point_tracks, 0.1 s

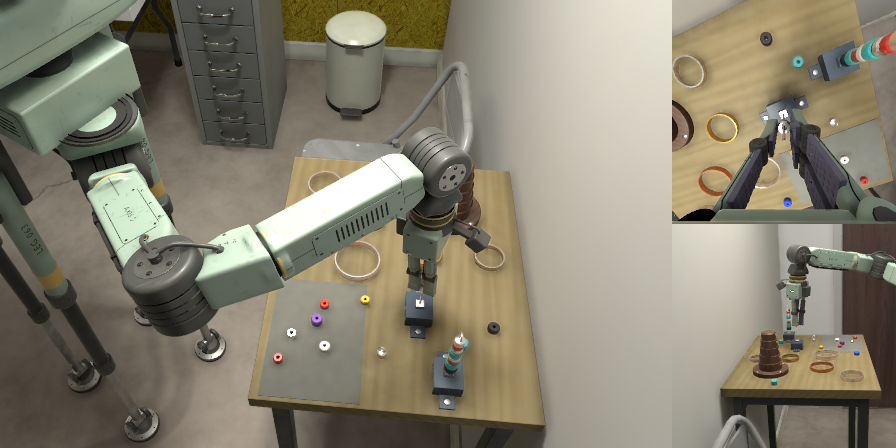R 143 86 932, 6 67 74, -46 67 -58, 15. Base. Camera 875, 1 -64 -77
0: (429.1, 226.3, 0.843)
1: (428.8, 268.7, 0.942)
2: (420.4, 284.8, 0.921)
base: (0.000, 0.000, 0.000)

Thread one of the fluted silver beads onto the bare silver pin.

0: (425.8, 241.3, 0.871)
1: (425.5, 281.6, 0.969)
2: (418.1, 296.0, 0.951)
